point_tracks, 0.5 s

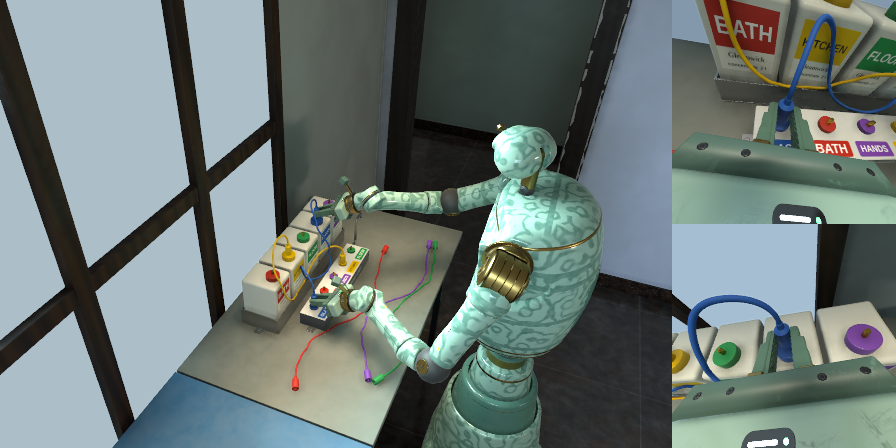R -60 -42 1985, -85 18 49, 32 -55 77, 19. L -63 241 1827, -77 7 63, 53 -48 70, 19. Base. Camera 1346, 1 -81 -58
0: (347.8, 204.0, 1.926)
1: (315.8, 214.0, 1.970)
2: (319.7, 208.0, 2.000)
10: (344.7, 299.3, 1.751)
11: (318.5, 295.2, 1.840)
12: (311.8, 302.2, 1.813)
base: (0.000, 0.000, 0.000)

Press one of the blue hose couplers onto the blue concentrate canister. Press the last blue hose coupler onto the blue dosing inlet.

0: (347.5, 210.7, 1.942)
1: (316.9, 219.2, 1.993)
2: (318.9, 216.1, 2.009)
10: (344.5, 304.5, 1.762)
11: (317.1, 302.0, 1.846)
12: (313.5, 305.8, 1.831)
